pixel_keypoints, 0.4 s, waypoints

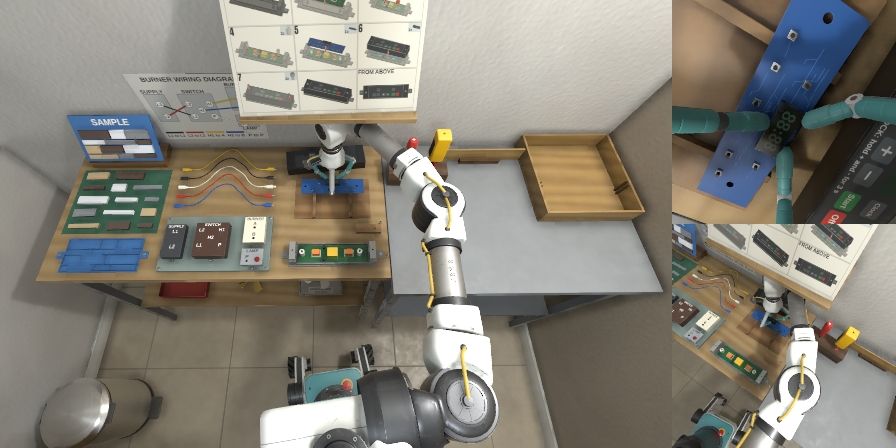R -13 -135 1131, 0 44 90, 0 -90 44, 31, tips 0 -20 168, 20 12 168, -19 12 168. Camera 954, 0 -44 -90

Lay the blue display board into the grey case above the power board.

R495410498495446503495435494t500506496i491494496m510494494
